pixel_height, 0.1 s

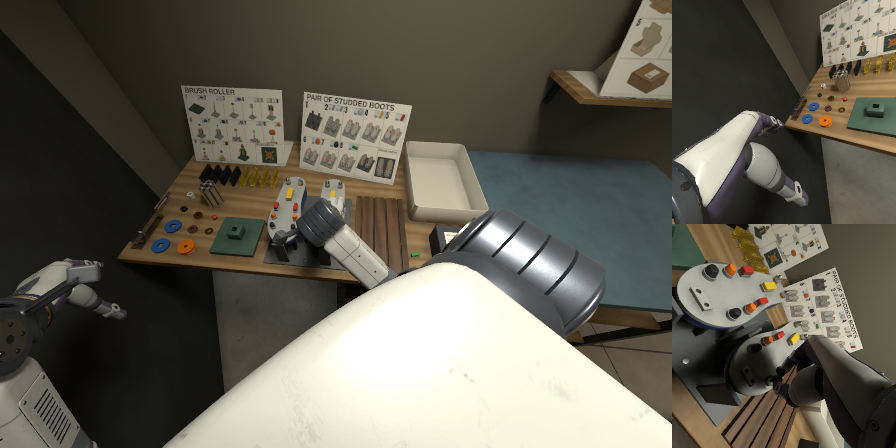R -7 525 372, 31 94 12, -24 -5 97, 1, tips 16 35 124, 17 57 125, 6 45 63, -10 43 56, -22 42 50. L -437 418 146, -5 98 20, 69 18 -70, 96, tips 15 12 123, 21 -106 124, 4 -106 125, -13 -107 122, -28 -104 102. Base. Head -40 54. Camera 671, 0 81 58, 100 0 0

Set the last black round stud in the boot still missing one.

R333225143500500500499t501509497i501491497r500499500l500500500 L105289253 B500500500
